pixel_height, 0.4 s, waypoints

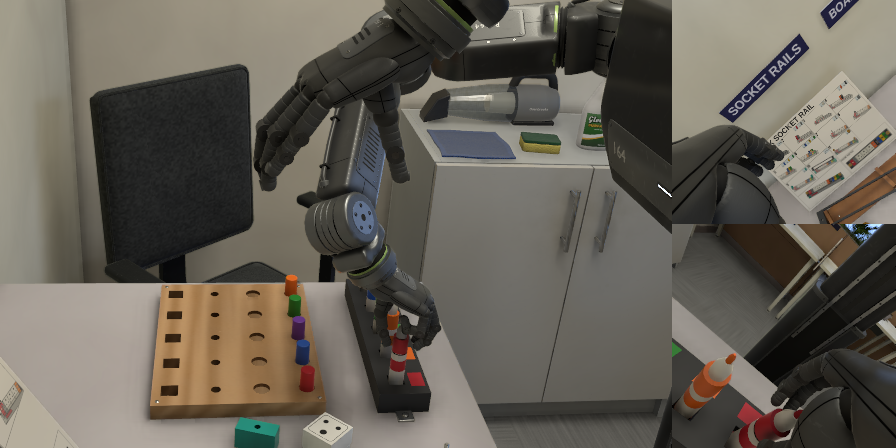R 135 620 943, 0 100 -1, 99 0 11, 28, tips 13 19 104, 20 60 106, 5 59 105, -8 34 56, -18 33 50. L 17 234 577, 0 100 0, 99 0 13, 81, tips 13 10 103, 18 -89 104, 3 -90 105, -11 -90 102, -24 -88 86. Base. Camera 720, 3 43 90, 100 -7 0

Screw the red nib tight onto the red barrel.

R400337100501392501496t500503500i500495500m500497500r500500500l500500500 L334169486500500500500 B500500500
